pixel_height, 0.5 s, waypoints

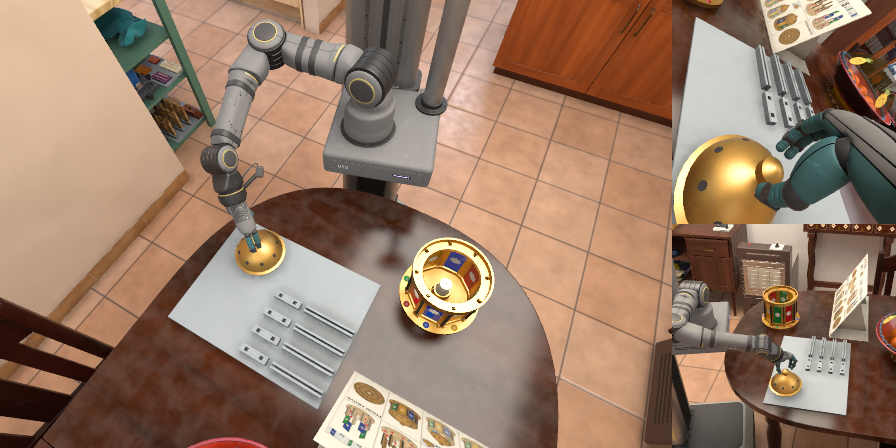R -225 815 427, 0 100 0, 33 0 -95, 39, tips 13 15 104, 17 65 105, 4 67 105. Base. Camera 918, -2 87 49, 100 2 0

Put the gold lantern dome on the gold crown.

R255238091500499500503t500497500i500501500m500500500 B501500500
